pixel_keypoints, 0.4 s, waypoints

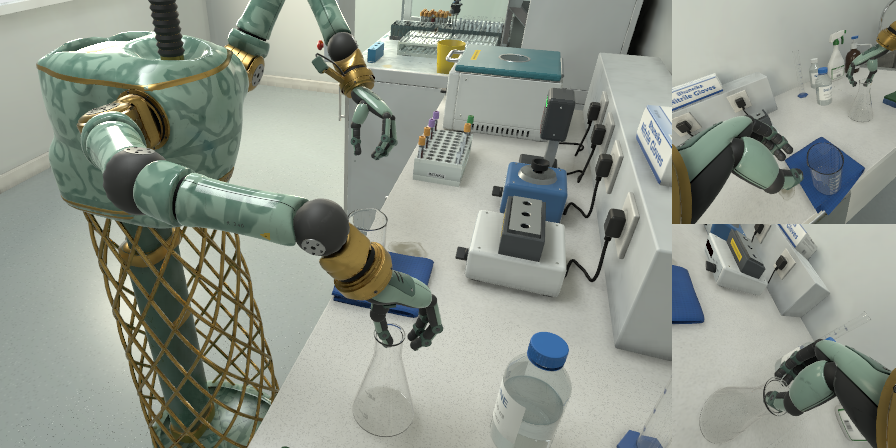R 79 138 605, 0 84 54, 99 -6 10, 18, tips 13 24 104, 17 55 105, 3 55 105. L 56 -129 887, -22 97 10, -90 -24 37, 22, tips 13 -22 104, 18 -56 105, 3 -57 105. Camera 582, 0 -84 -55

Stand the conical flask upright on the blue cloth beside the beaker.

R573549501i500501500m500500500 L545286503518383505542390503t500500500i500500500m500500500
